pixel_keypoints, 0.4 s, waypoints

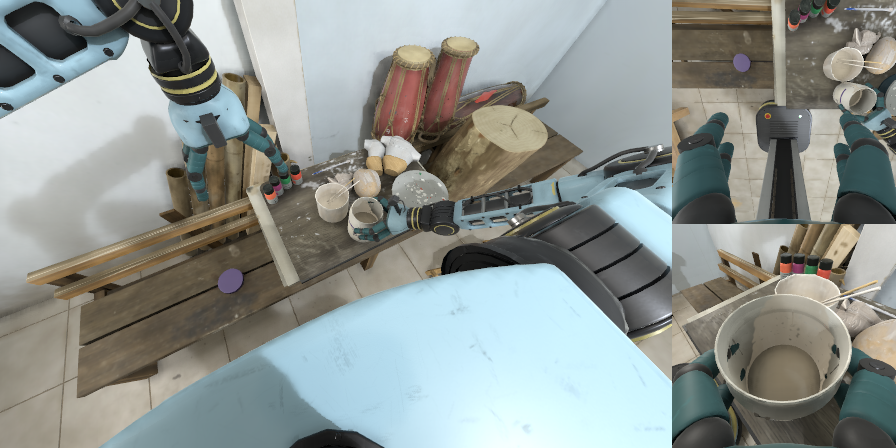R 90 -16 679, -82 -1 57, 32 -83 45, 92, tips 18 -54 131, 19 54 131, -19 53 131, -19 -53 131. L -157 -86 367, 0 48 88, 90 -39 21, 112, tips 19 66 131, 19 -66 131, -19 -66 131, -19 66 131. Camera 662, 0 -47 -88

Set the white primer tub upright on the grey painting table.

R567490499523516496534467502t500496500i500504500m500504500r500496500 L366316499442401500363441500
